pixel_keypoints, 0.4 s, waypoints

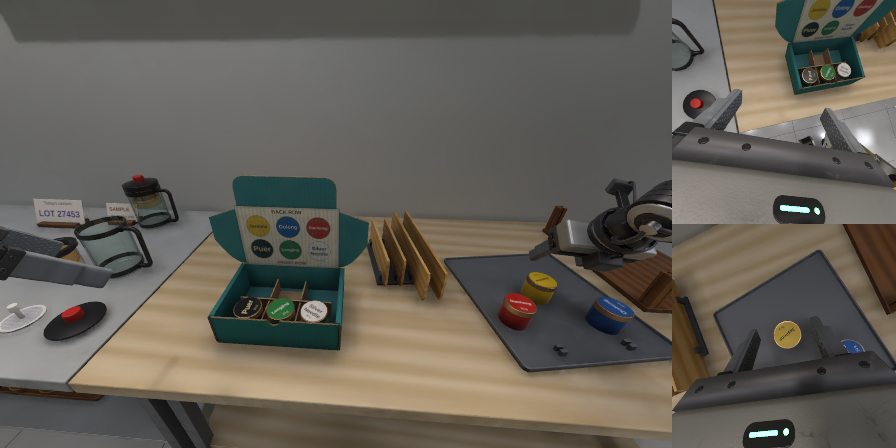R 440 66 495, 14 39 91, 97 11 -20, 71. L -312 43 291, 29 39 87, 89 23 -40, 110. Base. Camera 417, 0 -87 -49

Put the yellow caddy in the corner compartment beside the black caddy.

R749557579 B500500500
